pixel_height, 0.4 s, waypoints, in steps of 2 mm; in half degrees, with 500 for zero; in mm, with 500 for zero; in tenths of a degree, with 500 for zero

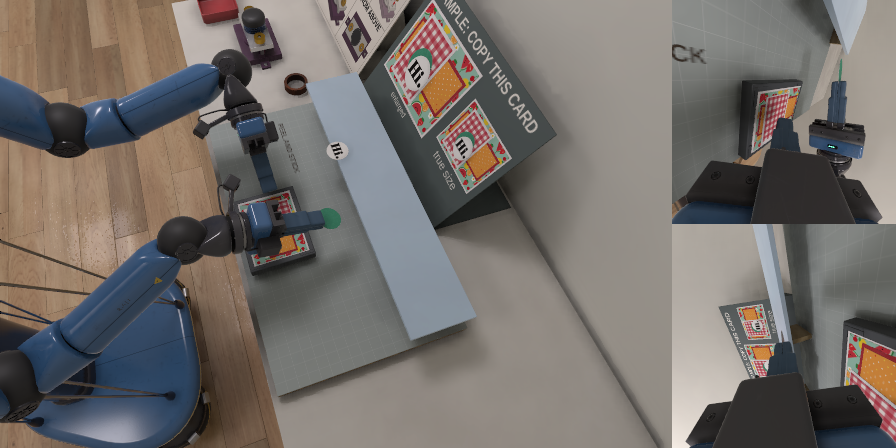R -17 650 326, 90 29 32, -27 96 -10, 0. L -111 684 417, 30 53 -79, 19 -85 -49, 0. Base. Camera 1630, 3 90 44, 100 -3 0

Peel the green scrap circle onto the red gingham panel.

R267215476498501507500 L268185473 B500500500
